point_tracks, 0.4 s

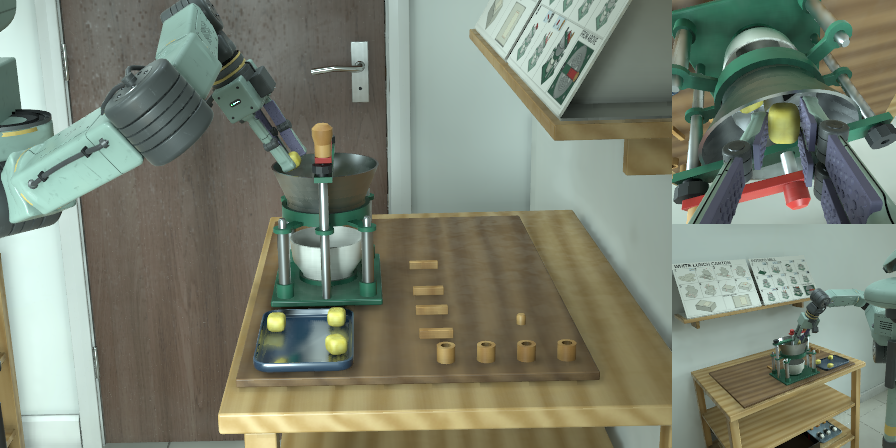R -75 -106 1636, 54 76 37, 14 -51 85, 24. Base. Camera 589, -3 -96 -29
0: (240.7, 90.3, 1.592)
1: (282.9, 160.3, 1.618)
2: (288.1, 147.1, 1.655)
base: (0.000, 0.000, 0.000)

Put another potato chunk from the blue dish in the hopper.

0: (244.0, 95.8, 1.594)
1: (286.1, 165.4, 1.621)
2: (291.0, 152.3, 1.657)
